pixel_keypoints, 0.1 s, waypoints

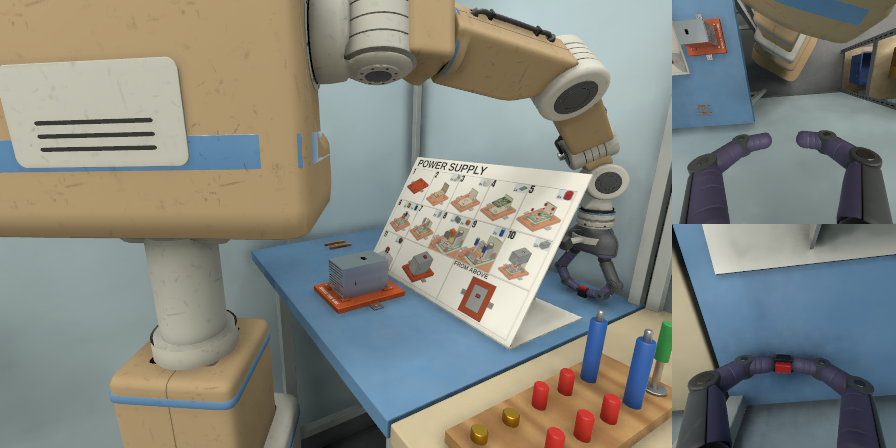R 502 145 723, 3 96 27, -32 -25 91, 16, tips 0 -17 129, 0 15 130. L -339 -270 717, 2 96 27, -91 13 -39, 25, tips 0 21 130, 0 -20 130. Base. Camera 350, -3 -96 -27

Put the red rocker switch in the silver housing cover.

R754517498749604507739597489t500504498i500494497 L323201500322299502342300499t500501500i500500500 B501500500
